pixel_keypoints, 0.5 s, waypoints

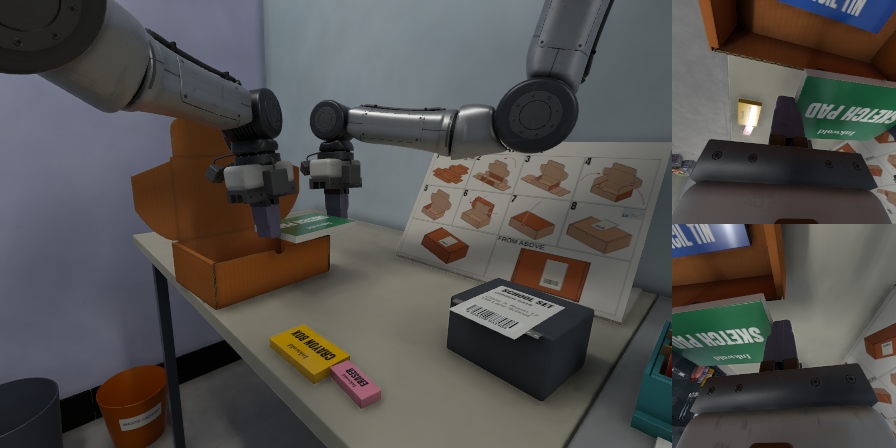R 2 -19 668, 3 99 12, 66 -11 74, 0. L -107 9 546, 11 97 21, 66 -23 71, 0. Base. Camera 260, 1 -97 -23

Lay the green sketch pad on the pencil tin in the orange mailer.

R451399551448490547457487551 L366402584386505581373511579 B500500500
